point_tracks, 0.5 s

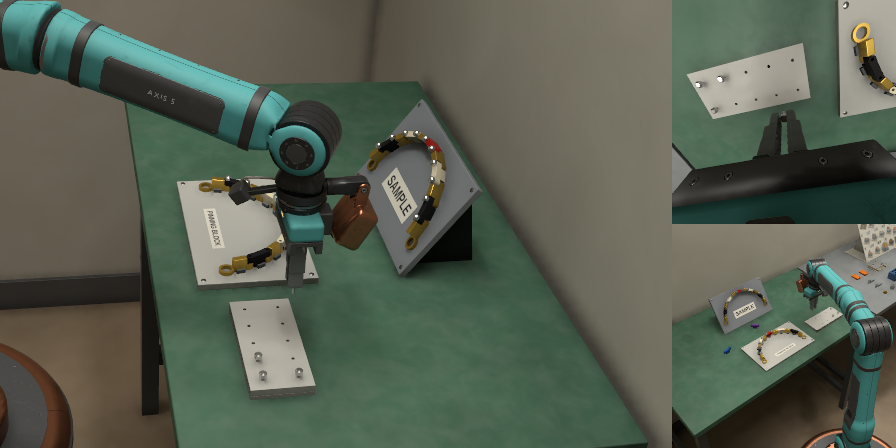R -60 75 1612, -9 84 53, -22 -54 81, 10. Camera 1027, 9 -84 -54
0: (299.3, 203.8, 1.548)
1: (295.4, 280.7, 1.600)
2: (291.5, 268.9, 1.624)

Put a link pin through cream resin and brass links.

0: (295.1, 152.5, 1.669)
1: (290.9, 223.6, 1.725)
2: (288.6, 216.6, 1.742)
